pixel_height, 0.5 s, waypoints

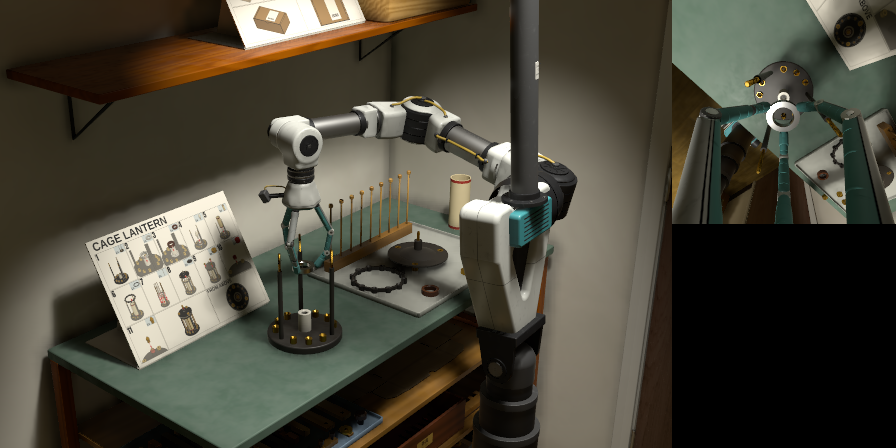R -78 920 1972, 0 100 0, 35 0 94, 47, tips 0 -30 199, 24 14 199, -28 16 199. Base. Camera 1108, 0 38 92, 100 0 0

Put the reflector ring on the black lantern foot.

R302301092500500500485t500509498i491494497m511493497 B500500500
